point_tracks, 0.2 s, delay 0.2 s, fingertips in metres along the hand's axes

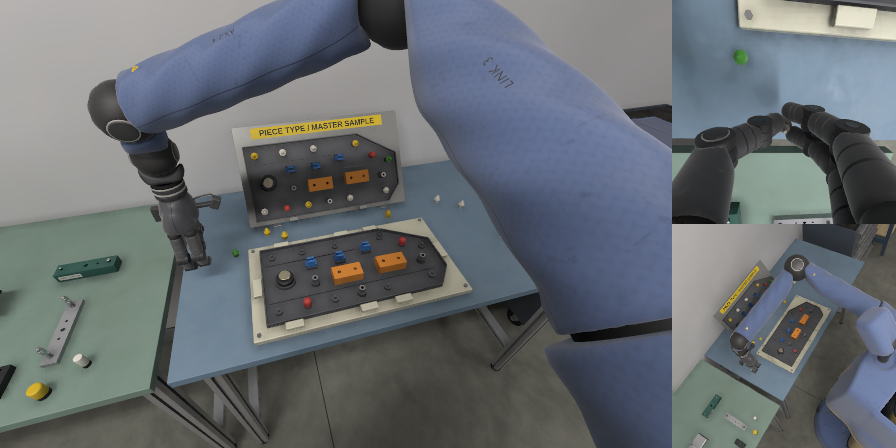R -324 78 691, 2 78 63, 25 61 -75, 0, tips 0 -11 177, 15 7 177, -15 13 179. Head -2 43. Camera 594, 0 -73 -68
0: (181.2, 216.0, 0.616)
1: (199.3, 253.0, 0.699)
2: (198.4, 258.9, 0.684)
3 thumb: (0.000, -0.011, 0.177)
4 index: (0.015, 0.007, 0.177)
5 middle: (-0.015, 0.013, 0.179)
head: (-0.026, 0.750)

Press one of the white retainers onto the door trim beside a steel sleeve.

0: (217.6, 211.7, 0.609)
1: (231.3, 250.0, 0.691)
2: (231.1, 255.8, 0.676)
3 thumb: (0.000, -0.006, 0.175)
5 middle: (-0.015, 0.006, 0.176)
